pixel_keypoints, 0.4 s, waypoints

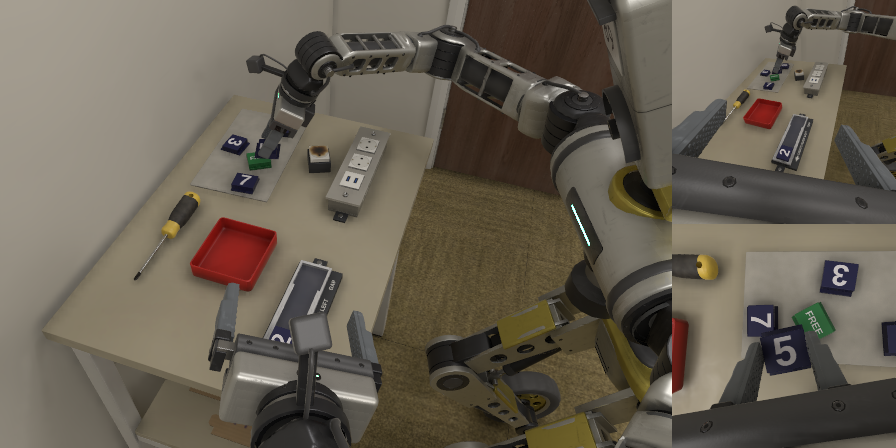R -130 -154 1051, -48 59 65, 2 -73 68, 43. L -38 83 516, -9 -47 88, 94 25 23, 110. Base. Camera 745, 4 -69 -72

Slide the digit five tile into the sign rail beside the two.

R482388391447468410455438405 L463778500 B500500500
